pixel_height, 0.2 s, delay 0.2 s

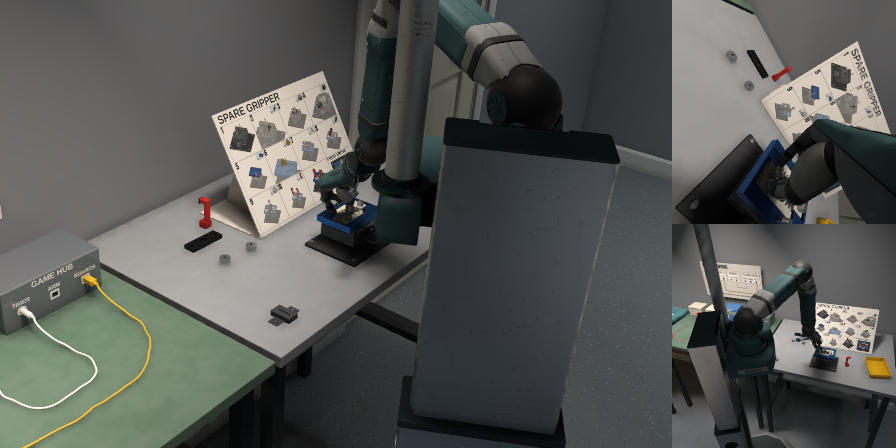R 63 922 1706, 21 95 21, -80 5 60, 13, tips 15 27 125, 15 67 125, 6 43 72. Base. Camera 1017, 3 49 87, 100 -6 0

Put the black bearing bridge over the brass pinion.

R340201122500500500499t500500500i499499500m500500502 B500500500
